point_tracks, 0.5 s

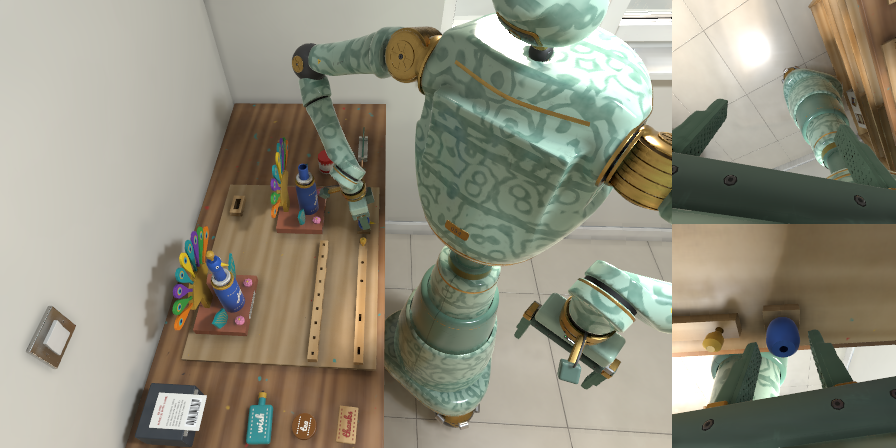R 83 -18 1331, 26 55 79, -12 -79 60, 49. L 358 216 740, 5 60 80, -70 -55 45, 110. Base. Camera 1126, -5 -60 -80
0: (354.1, 192.1, 1.236)
1: (365.0, 226.2, 1.310)
2: (361.2, 207.8, 1.352)
10: (581.2, 323.7, 0.644)
11: (517.8, 328.4, 0.770)
12: (590.8, 382.2, 0.711)
base: (0.000, 0.000, 0.000)

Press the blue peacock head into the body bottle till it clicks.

0: (353.6, 197.2, 1.254)
1: (364.7, 230.6, 1.328)
2: (360.8, 212.4, 1.370)
10: (581.2, 323.9, 0.644)
11: (517.8, 328.5, 0.770)
12: (590.8, 382.4, 0.711)
